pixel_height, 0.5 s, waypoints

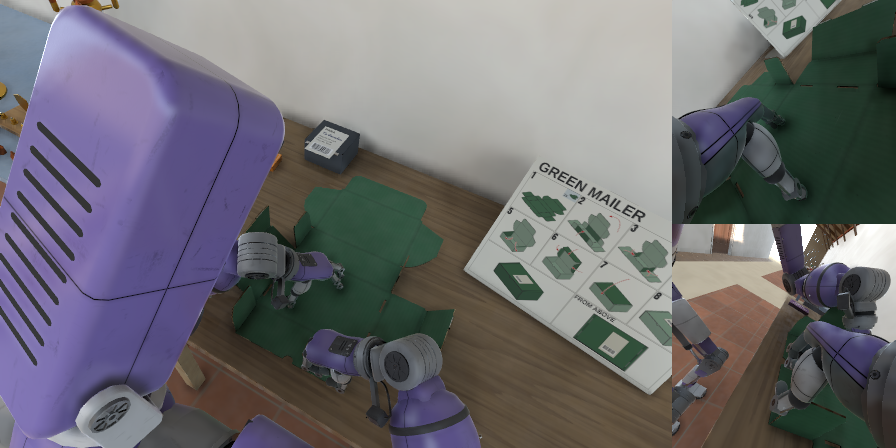R 10 737 255, -19 98 -1, -85 -16 51, 5, tips 16 19 106, 20 36 72, 6 44 74, -10 40 66. L 4 773 444, 2 100 2, -87 3 -49, 96, tips 15 12 122, 24 -104 125, 6 -106 125, -10 -40 66. Base. Camera 788, 5 77 64, 100 -6 0

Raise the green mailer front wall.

R324379047503494500499t500499500i500500501m500500500r500500500 L314295003498500502491t504496501i500498499m500506502r500500500 B500500500
